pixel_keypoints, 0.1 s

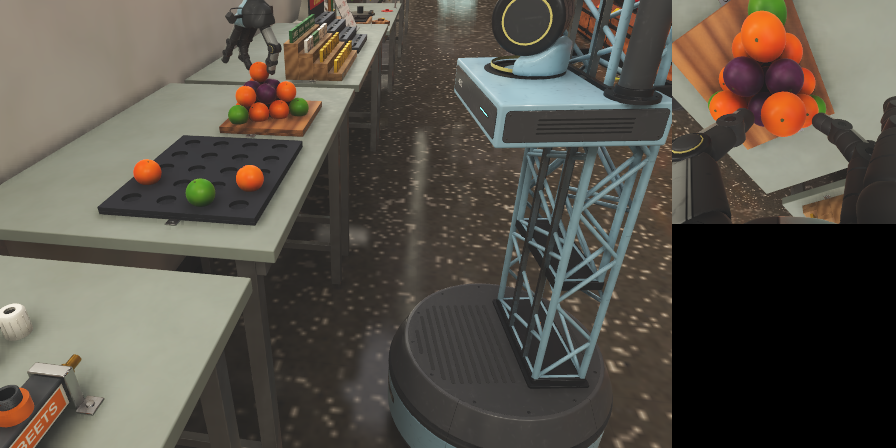R -224 -466 1479, 1 86 51, -77 -32 56, 69, tips 0 -48 176, 30 115 165, 0 45 178, -30 111 168. Camera 1318, -2 -86 -51

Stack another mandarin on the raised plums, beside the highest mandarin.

R417180473431251476411245473t500501500i500508493m500500500r500513490
